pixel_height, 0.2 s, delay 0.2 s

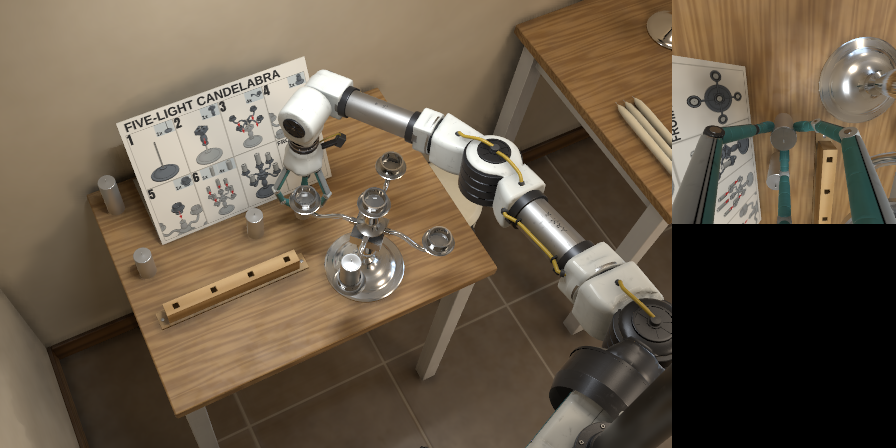R -14 1456 905, 0 100 0, -8 0 -100, 33, tips 0 -23 199, 19 11 199, -20 13 199. Base. Camera 1552, 3 86 50, 100 -4 0

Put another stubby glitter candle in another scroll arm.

R304166221500500500484t500513496i485491495m516488494 B500500500
